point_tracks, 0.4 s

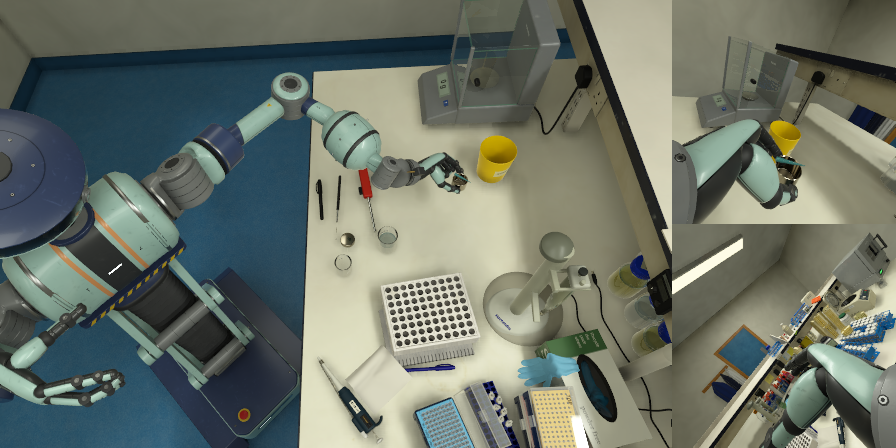R -341 168 665, 80 -48 35, 59 69 -41, 96, tips 15 -12 123, 21 106 124, 4 106 125, -13 107 122. L 318 -108 1226, 78 53 34, -38 83 -41, 19, tips 15 -24 124, 14 -71 125, 6 -45 63, -10 -43 56. Camera 2094, -7 -48 -88
0: (3.3, 394.3, 0.623)
1: (77.3, 310.7, 0.689)
2: (109.2, 376.4, 0.642)
3: (0.015, -0.012, 0.123)
4: (0.021, 0.106, 0.124)
5: (0.004, 0.106, 0.125)
6: (-0.013, 0.107, 0.122)
10: (424.6, 154.6, 1.185)
11: (455.5, 187.3, 1.218)
12: (459.6, 175.5, 1.234)
13: (0.015, -0.024, 0.124)
14: (0.014, -0.071, 0.125)
15: (0.006, -0.045, 0.063)
16: (-0.010, -0.043, 0.056)

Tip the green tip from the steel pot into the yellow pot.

0: (3.0, 394.8, 0.623)
1: (77.0, 311.1, 0.689)
2: (108.9, 376.8, 0.641)
10: (445.5, 128.4, 1.218)
11: (474.7, 160.6, 1.252)
12: (477.6, 154.0, 1.261)
13: (0.018, -0.051, 0.115)
14: (0.019, -0.044, 0.116)
15: (0.006, -0.044, 0.063)
16: (-0.011, -0.042, 0.056)
